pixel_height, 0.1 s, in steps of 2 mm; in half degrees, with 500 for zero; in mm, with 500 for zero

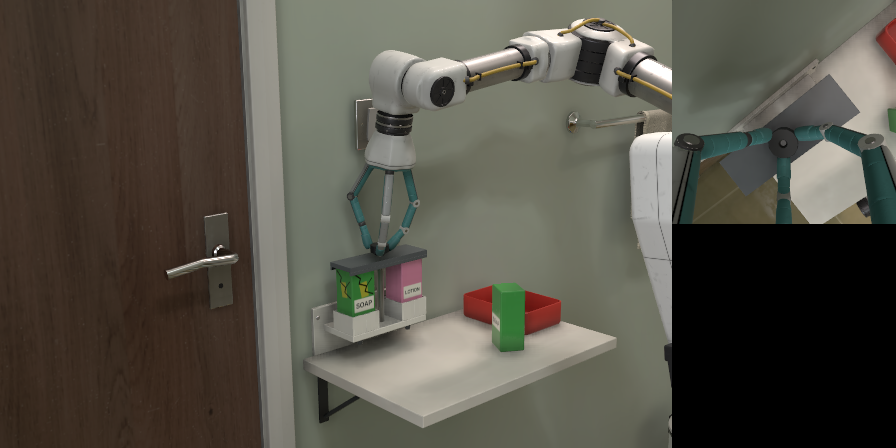R 64 360 1403, -12 98 15, 84 18 -51, 26, tips 0 -21 199, 18 8 198, -15 8 198. Camera 1351, -1 22 98, 100 3 0

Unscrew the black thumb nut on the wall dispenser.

R379245496501497500485t499516494i482491495m517491494
